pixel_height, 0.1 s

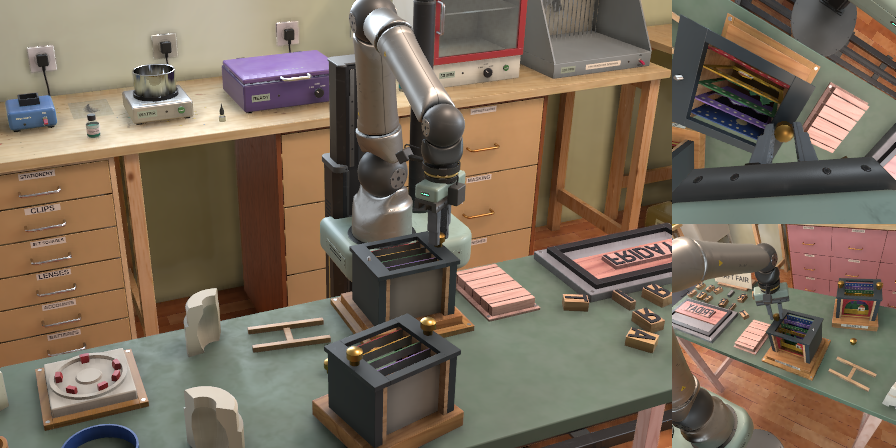R 190 761 1514, 0 100 0, 59 0 81, 24. Base. Camera 934, 0 44 90, 100 1 0

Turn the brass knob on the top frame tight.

R438235172500555500493 B500500500
